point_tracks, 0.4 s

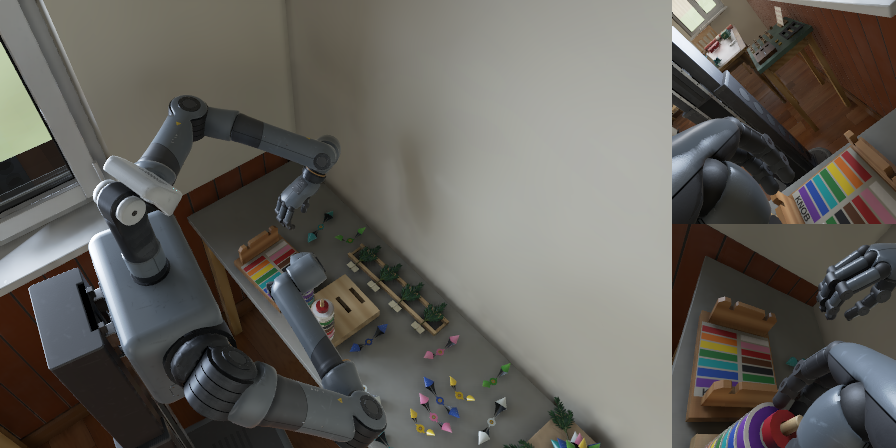R -91 156 1516, 2 64 77, -14 -76 63, 39, tips 17 19 123, 26 75 125, 6 75 125, -15 72 121. L -116 -28 1607, 1 62 78, 78 -49 38, 44, tips 16 -17 123, 26 -77 124, 6 -77 125, -15 -77 121. Camera 1479, -1 -62 -78
0: (297.3, 255.0, 1.423)
1: (301.6, 291.4, 1.497)
2: (299.4, 272.9, 1.534)
3: (0.017, 0.019, 0.123)
4: (0.026, 0.075, 0.125)
5: (0.006, 0.075, 0.125)
6: (-0.015, 0.072, 0.121)
10: (290.7, 183.9, 1.513)
11: (302.8, 207.5, 1.619)
12: (284.3, 218.5, 1.594)
13: (0.016, -0.017, 0.123)
14: (0.026, -0.077, 0.124)
15: (0.006, -0.077, 0.125)
16: (-0.015, -0.077, 0.121)

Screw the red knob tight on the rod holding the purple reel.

0: (298.6, 255.0, 1.423)
1: (311.1, 286.8, 1.505)
2: (292.7, 276.7, 1.526)
3: (0.017, 0.018, 0.123)
4: (0.026, 0.074, 0.125)
5: (0.006, 0.074, 0.125)
6: (-0.015, 0.074, 0.121)
10: (290.6, 183.8, 1.514)
11: (302.6, 207.4, 1.620)
12: (284.2, 218.4, 1.595)
13: (0.017, -0.016, 0.123)
16: (-0.015, -0.076, 0.121)
